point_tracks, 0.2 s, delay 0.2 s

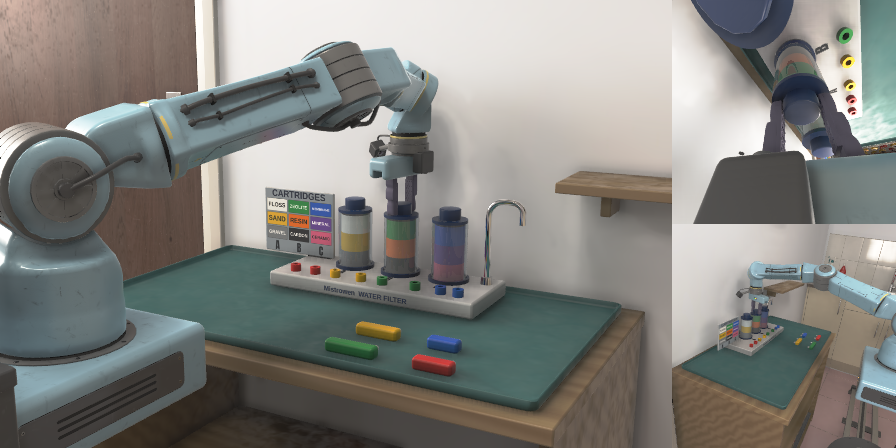R 124 -34 1489, 1 97 22, -71 16 -69, 35. Base. Camera 445, 0 -98 -22
0: (407.8, 133.3, 1.462)
1: (417.3, 200.8, 1.508)
2: (396.6, 205.5, 1.470)
base: (0.000, 0.000, 0.000)

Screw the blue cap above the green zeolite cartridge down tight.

0: (407.9, 133.3, 1.462)
1: (420.6, 200.0, 1.514)
2: (393.4, 206.3, 1.464)
